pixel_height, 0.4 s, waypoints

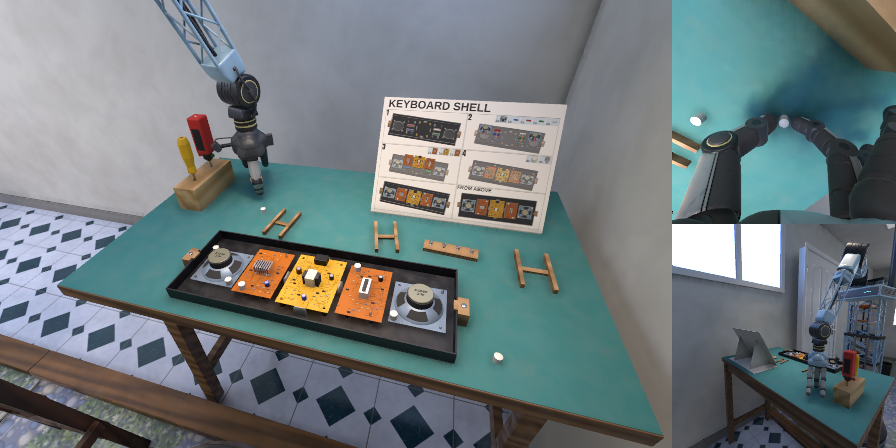R -257 499 883, 0 100 1, -24 0 97, 17, tips 0 -21 176, 30 124 157, 0 20 178, -30 120 161. Base. Camera 523, -2 60 80, 100 4 0

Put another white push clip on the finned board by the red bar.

R258183024500500500483t500507500i500499501m500494500r500504497 B500500500
